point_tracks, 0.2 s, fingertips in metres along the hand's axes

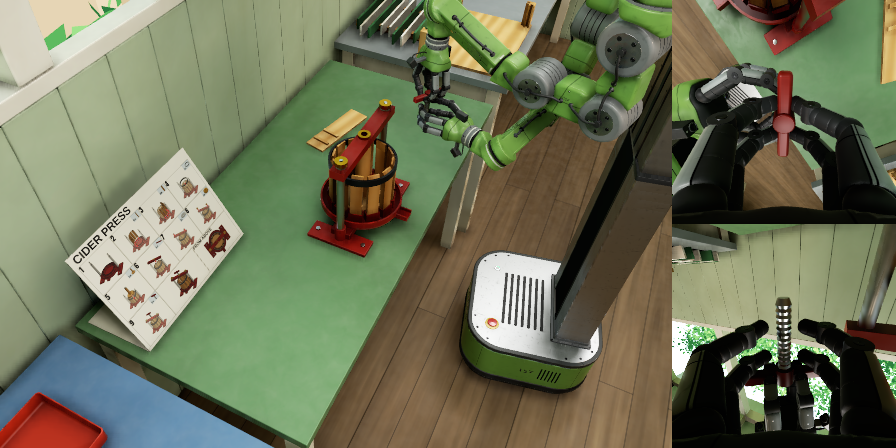R 260 -324 1643, -65 -55 52, -76 47 -45, 29, tips 18 -23 146, 18 22 146, -18 23 146, -18 -22 146. L 258 -360 1609, -2 69 72, -53 -62 58, 7, tips 18 12 146, 18 -11 146, -18 -11 145, -18 12 145. Base. Camera 1228, 0 -68 -73
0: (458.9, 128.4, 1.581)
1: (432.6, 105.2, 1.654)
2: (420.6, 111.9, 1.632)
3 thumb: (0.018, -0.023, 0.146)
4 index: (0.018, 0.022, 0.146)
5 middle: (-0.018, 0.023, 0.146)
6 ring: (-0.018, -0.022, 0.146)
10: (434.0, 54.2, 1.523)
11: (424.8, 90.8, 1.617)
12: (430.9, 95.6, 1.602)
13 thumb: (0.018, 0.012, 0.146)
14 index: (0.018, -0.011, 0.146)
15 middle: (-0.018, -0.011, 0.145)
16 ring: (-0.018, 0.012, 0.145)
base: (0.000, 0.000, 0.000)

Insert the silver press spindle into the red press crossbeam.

0: (461.4, 129.8, 1.576)
1: (435.1, 106.5, 1.649)
2: (422.9, 113.3, 1.627)
3 thumb: (0.018, -0.023, 0.147)
4 index: (0.018, 0.023, 0.146)
5 middle: (-0.018, 0.023, 0.147)
6 ring: (-0.018, -0.023, 0.147)
10: (434.0, 53.9, 1.522)
11: (425.6, 91.1, 1.615)
12: (430.1, 94.7, 1.603)
13 thumb: (0.018, -0.018, 0.128)
14 index: (0.018, 0.031, 0.115)
15 middle: (-0.018, 0.029, 0.116)
16 ring: (-0.018, -0.028, 0.117)
